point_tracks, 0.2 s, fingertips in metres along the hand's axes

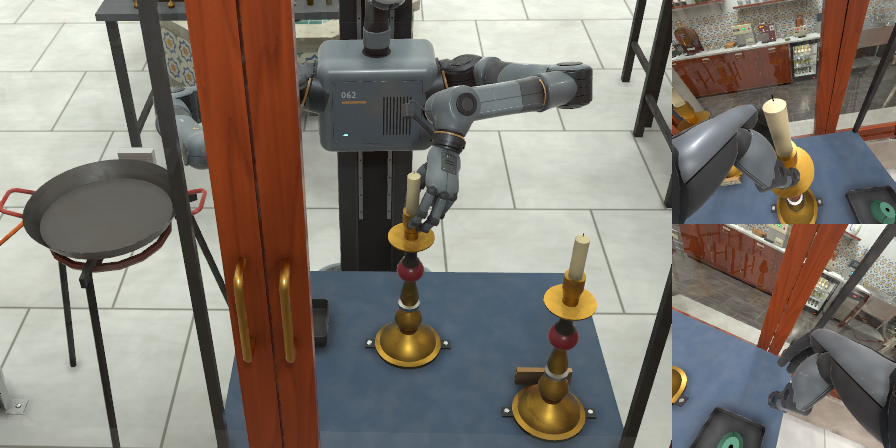R -135 68 1625, 28 78 56, -10 61 -79, 40, tips 17 18 124, 26 75 125, 6 75 125, -13 41 67. L 146 -18 1583, -44 75 49, -17 -60 78, 41, tips 17 -18 123, 26 -75 125, 6 -75 125, -13 -40 66. Base. Camera 1314, -3 -79 -61
0: (244.4, 209.0, 1.557)
1: (268.0, 248.0, 1.649)
2: (262.7, 267.9, 1.601)
3 thumb: (0.017, 0.018, 0.124)
4 index: (0.026, 0.075, 0.125)
5 middle: (0.006, 0.075, 0.125)
6 ring: (-0.013, 0.041, 0.067)
10: (444.2, 163.7, 1.525)
11: (408.2, 204.2, 1.607)
12: (416.1, 223.4, 1.559)
13 thumb: (0.017, -0.018, 0.123)
14 index: (0.026, -0.075, 0.125)
15 middle: (0.006, -0.075, 0.125)
16 ring: (-0.013, -0.040, 0.066)
base: (0.000, 0.000, 0.000)

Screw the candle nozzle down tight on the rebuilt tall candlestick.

0: (243.9, 209.3, 1.557)
1: (267.8, 248.2, 1.648)
2: (262.4, 268.1, 1.601)
4 index: (0.026, 0.076, 0.125)
5 middle: (0.006, 0.076, 0.125)
6 ring: (-0.013, 0.041, 0.066)
10: (436.6, 156.5, 1.543)
11: (400.9, 205.8, 1.603)
12: (421.4, 221.3, 1.563)
13 thumb: (0.016, -0.018, 0.123)
14 index: (0.027, -0.075, 0.125)
